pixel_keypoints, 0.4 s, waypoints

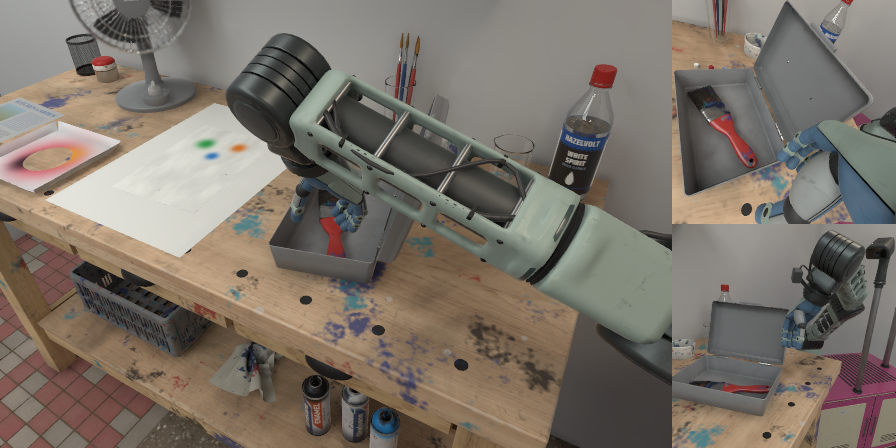R -22 -14 652, -32 67 67, 89 -4 46, 46, tips 12 10 105, 18 68 106, 4 69 106, -11 69 102, -23 71 91. Camera 547, -1 -79 -62

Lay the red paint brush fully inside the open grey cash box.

done
